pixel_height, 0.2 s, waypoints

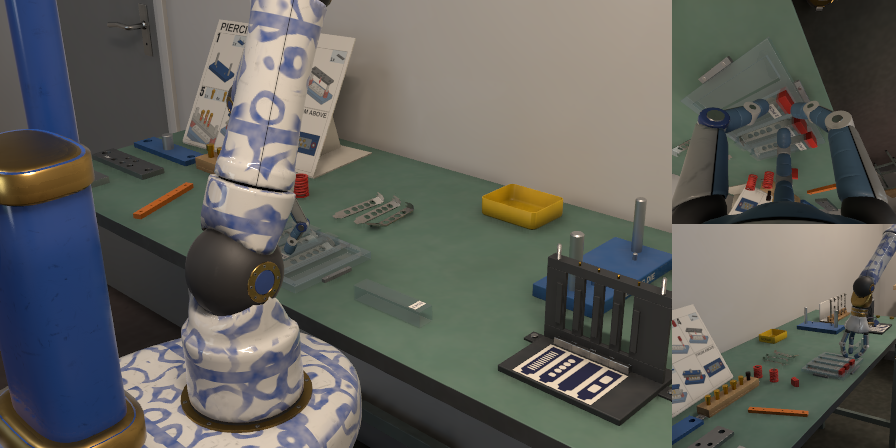R -130 607 1337, 3 99 14, -96 -1 28, 32, tips 0 -28 146, 15 9 147, -23 13 146. Base. Camera 663, -2 40 92, 100 4 0

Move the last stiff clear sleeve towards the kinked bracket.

R271240062500500500499t500500500i500500500m500500500 B500500500
